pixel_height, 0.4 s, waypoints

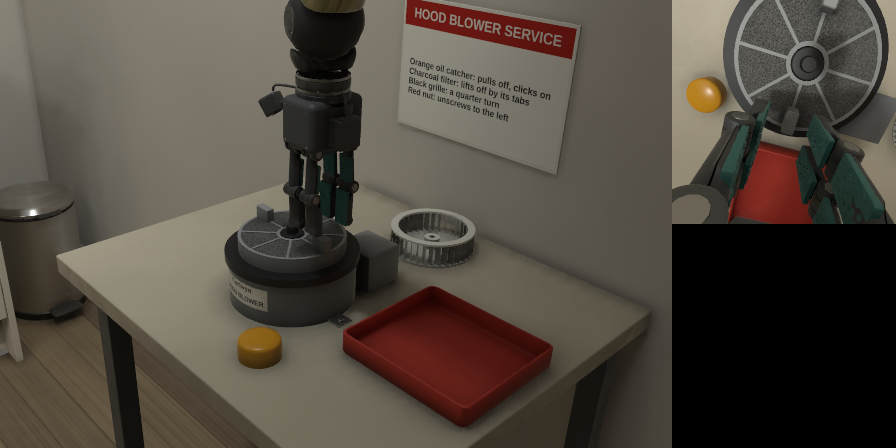R -10 385 828, 0 100 -1, 74 1 68, 36. Camera 532, 1 44 90, 100 -2 0

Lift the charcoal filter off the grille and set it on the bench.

R322233113501500500500
